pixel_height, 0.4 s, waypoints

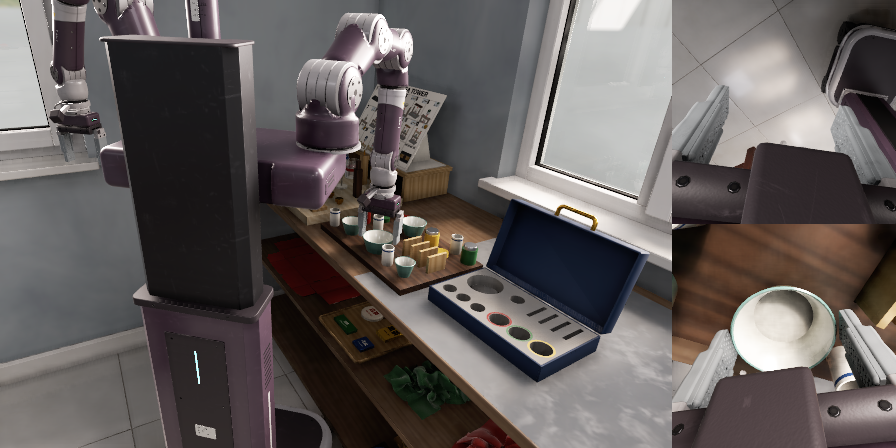R 138 582 1177, 0 100 0, 88 0 -48, 94. L -663 388 1208, 0 100 0, 97 0 -22, 94. Base. Camera 645, 1 42 91, 100 -3 0

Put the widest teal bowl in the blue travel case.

R378234063500500500459 L085157257 B500500500
